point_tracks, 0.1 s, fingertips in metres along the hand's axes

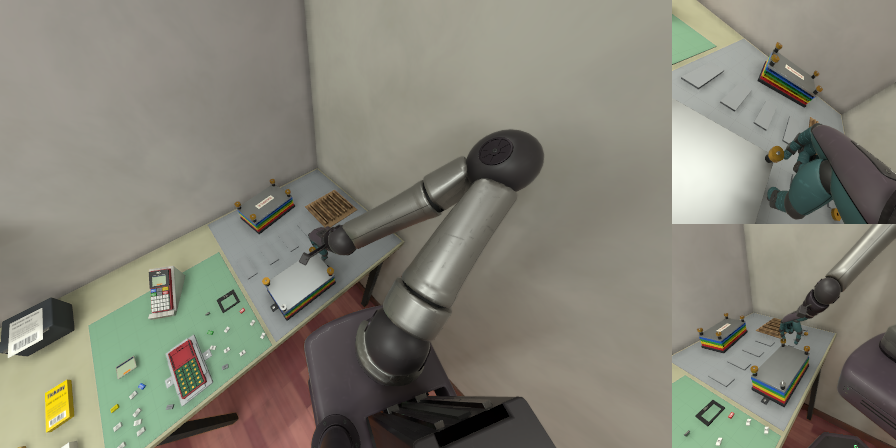R -58 97 782, 0 60 80, -56 -66 50, 26, tips 15 20 124, 14 78 126, 7 44 74, -10 40 66, -22 39 60. Base. Camera 1640, 0 -60 -80
0: (316.1, 231.0, 0.686)
1: (321.8, 255.7, 0.770)
2: (314.9, 246.1, 0.794)
3 thumb: (0.015, 0.020, 0.124)
4 index: (0.014, 0.078, 0.126)
5 middle: (0.007, 0.044, 0.074)
6 ring: (-0.010, 0.040, 0.066)
7 little: (-0.022, 0.039, 0.060)
base: (0.000, 0.000, 0.000)

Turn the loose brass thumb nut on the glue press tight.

0: (315.5, 238.8, 0.669)
1: (321.2, 263.0, 0.754)
2: (314.5, 253.4, 0.776)
4 index: (0.015, 0.074, 0.125)
6 ring: (-0.010, 0.040, 0.065)
7 little: (-0.021, 0.039, 0.060)
base: (0.000, 0.000, -0.001)
